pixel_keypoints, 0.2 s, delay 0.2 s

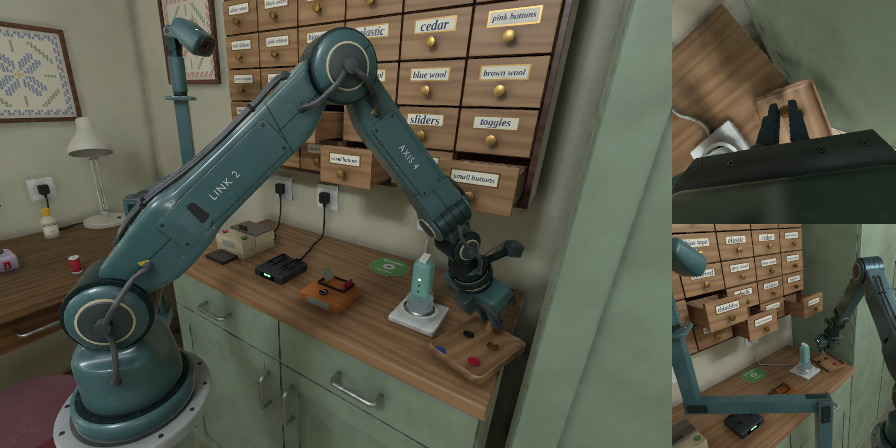R 296 180 649, 49 69 53, 46 32 -83, 14. Camera 443, 2 -94 -34

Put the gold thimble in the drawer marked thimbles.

R617516429627573445639584453
